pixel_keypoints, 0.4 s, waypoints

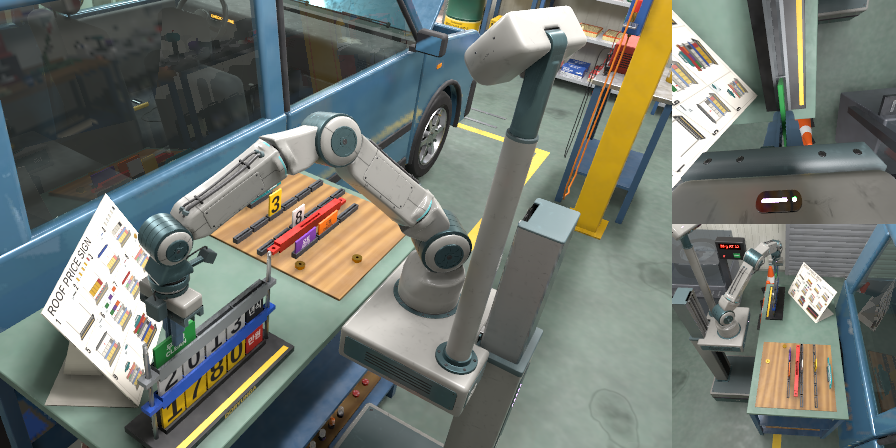R -300 209 1097, -9 82 56, 83 37 -41, 5. Base. Camera 1905, 9 -82 -56

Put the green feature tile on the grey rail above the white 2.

R334597503331662506347677500 B500500500
